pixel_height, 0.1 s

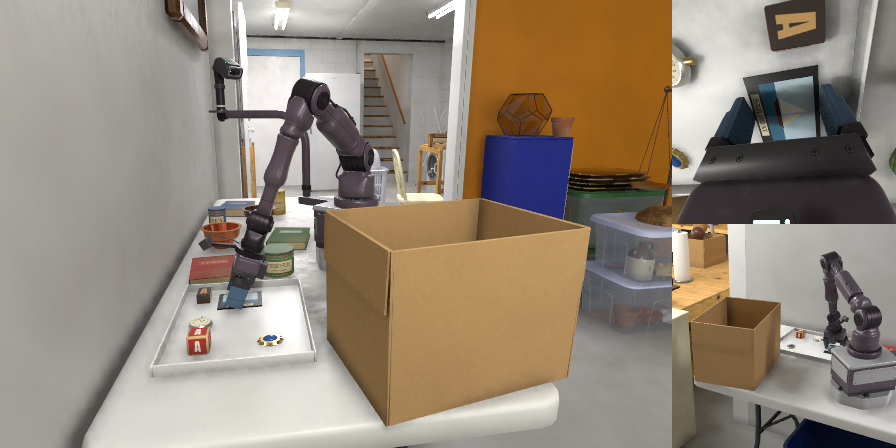R -236 402 922, -35 94 -7, -20 0 98, 81. Camera 424, 0 24 97, 100 0 0

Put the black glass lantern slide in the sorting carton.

R234283047500500500494
